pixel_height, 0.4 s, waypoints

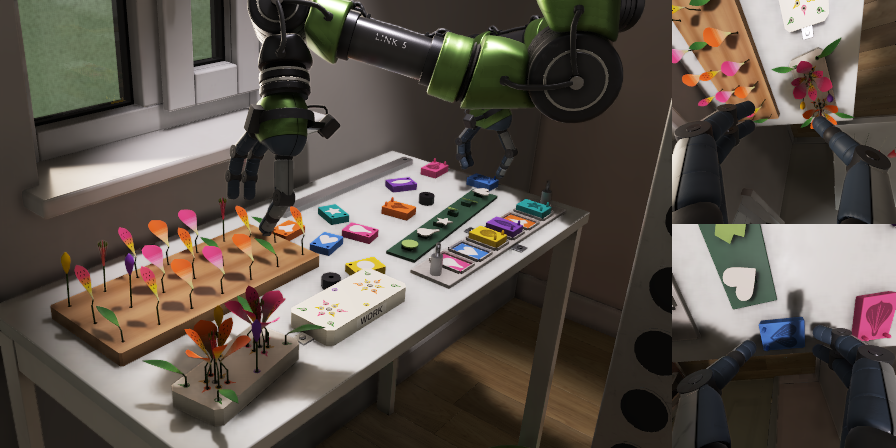R 336 563 1508, 0 100 1, -76 -1 65, 62, tips 0 -40 145, 12 39 146, -12 39 146. L -88 387 869, -27 96 5, 47 18 -87, 64, tips 0 41 146, 12 -40 147, -12 -40 147. Base. Camera 608, 2 43 90, 100 -4 0

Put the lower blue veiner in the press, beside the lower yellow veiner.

R482176021500500499501i500500500m500500500 L254204221500500500501t500499500i500500500m500500500 B500500500
